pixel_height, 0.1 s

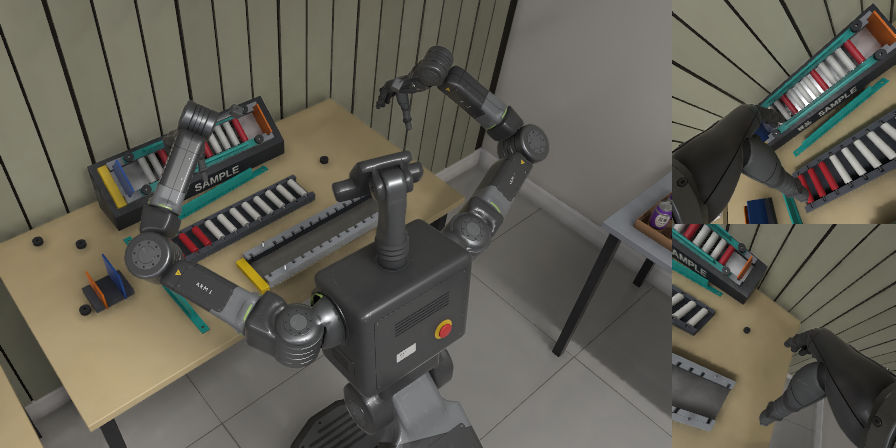R 187 995 1392, 0 100 -1, -59 1 81, 96, tips 15 -12 123, 21 106 124, 4 106 125, -13 107 122, -28 104 102. L -314 1010 1191, 0 100 -1, 59 -1 -81, 96, tips 15 12 123, 23 -106 124, 6 -106 125, -10 -40 66, -21 -39 59. Base. Camera 1260, 2 71 70, 100 -3 0

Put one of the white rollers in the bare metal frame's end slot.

R394114267500500500500t500500500 L192163251500500500500t500500500i499500500m500500500r500499501l500500500 B515456445
